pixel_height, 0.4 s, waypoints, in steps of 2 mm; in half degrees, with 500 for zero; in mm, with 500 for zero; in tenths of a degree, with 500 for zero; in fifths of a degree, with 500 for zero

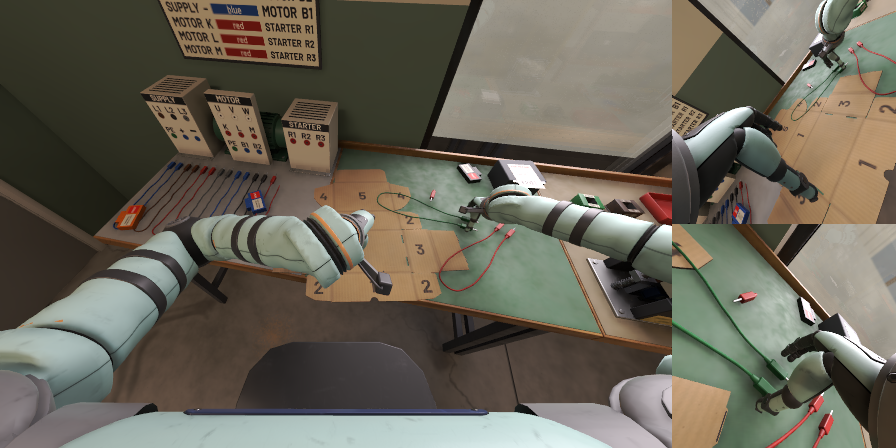R 414 556 427, 0 100 0, 38 0 92, 67, tips 13 1 105, 18 79 106, 4 81 106. L 48 380 234, 6 99 12, -41 14 -90, 60, tips 13 11 103, 13 -88 104, 5 -36 62. Base. Head 0 50. Camera 1432, 0 81 59, 100 0 0

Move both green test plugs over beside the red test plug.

R466221432500500500489t500505500i500496500m500492500 L359241526500500500501t500500500i501499500m500500500 B500500500
